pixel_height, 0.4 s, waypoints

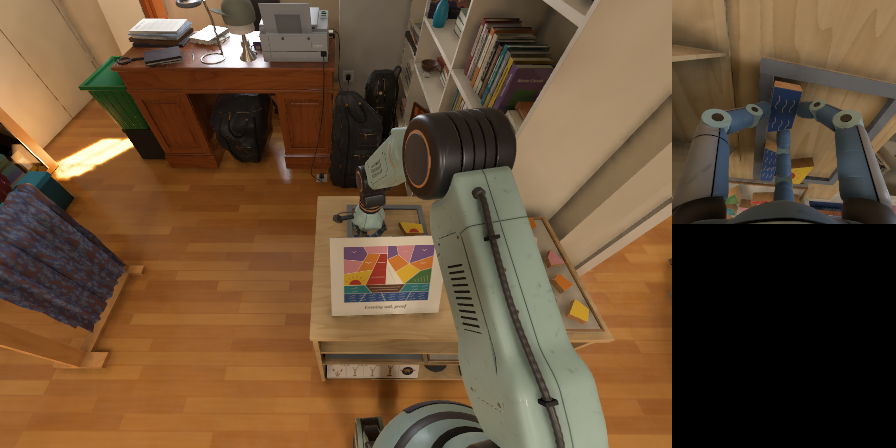R 92 737 506, 0 100 0, 34 0 94, 32, tips 0 -25 146, 21 12 146, -20 11 145. Base. Camera 798, 0 80 60, 100 0 0

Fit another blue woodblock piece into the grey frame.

R365238051500500500485t500503499i496496498m500499500 B500500500
